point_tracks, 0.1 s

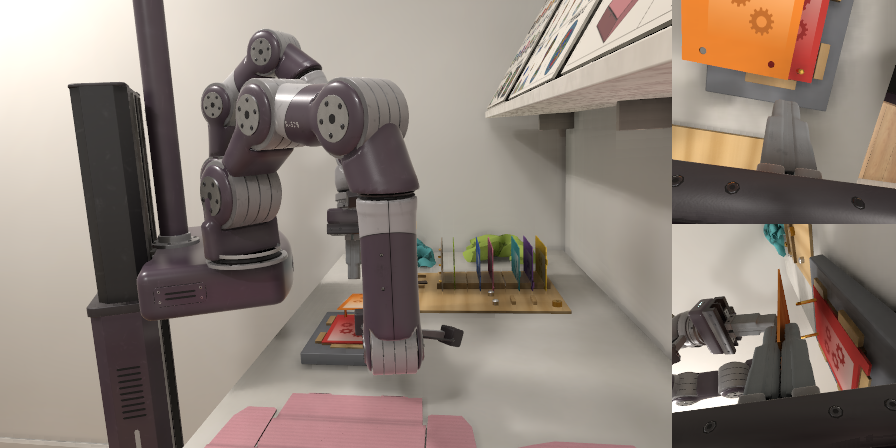R 77 134 859, 4 -6 100, 5 100 5, 6. L 35 93 1012, 1 100 -9, -98 3 20, 0. Base. Camera 356, -6 -98 -16
0: (386.9, 323.9, 0.739)
1: (382.2, 297.8, 0.858)
2: (382.8, 313.5, 0.859)
10: (352.4, 209.3, 1.023)
11: (348.0, 271.9, 1.014)
12: (358.4, 271.9, 1.010)
base: (0.000, 0.000, 0.000)

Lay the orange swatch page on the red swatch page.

0: (371.8, 325.7, 0.746)
1: (368.5, 301.4, 0.865)
2: (368.9, 313.5, 0.866)
10: (352.5, 209.3, 1.023)
11: (348.0, 271.9, 1.014)
12: (358.4, 271.8, 1.010)
